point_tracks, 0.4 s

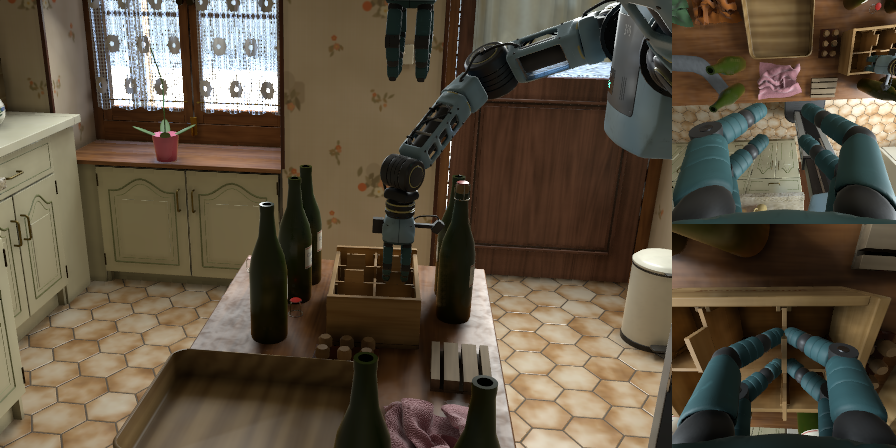R 124 105 1483, -4 93 36, -8 36 -93, 0, tips 19 -6 129, 19 7 130, -19 7 130, -19 -6 130. L 98 -210 956, -1 94 34, 18 -33 93, 33, tips 19 24 131, 19 -24 131, -19 -24 131, -19 24 131. Base. Camera 724, 1 -94 -34
0: (398.2, 219.5, 1.440)
1: (394.3, 271.2, 1.492)
2: (394.3, 275.2, 1.474)
3: (0.019, -0.006, 0.129)
4: (0.019, 0.007, 0.130)
5: (-0.019, 0.007, 0.130)
6: (-0.019, -0.006, 0.130)
10: (412.1, -28.1, 0.915)
11: (409.2, 64.1, 0.980)
12: (406.1, 69.2, 0.932)
13: (0.019, 0.024, 0.131)
14: (0.019, -0.024, 0.131)
15: (-0.019, -0.024, 0.131)
16: (-0.019, 0.024, 0.131)
base: (0.000, 0.000, 0.000)

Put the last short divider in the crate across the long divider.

0: (398.3, 219.9, 1.440)
1: (394.4, 270.8, 1.497)
2: (394.4, 276.5, 1.471)
3: (0.019, -0.012, 0.130)
4: (0.019, 0.012, 0.130)
5: (-0.019, 0.012, 0.131)
6: (-0.019, -0.012, 0.131)
10: (411.9, -28.1, 0.915)
11: (409.0, 64.1, 0.981)
12: (405.8, 69.2, 0.932)
13: (0.019, 0.025, 0.131)
14: (0.019, -0.025, 0.131)
15: (-0.019, -0.025, 0.131)
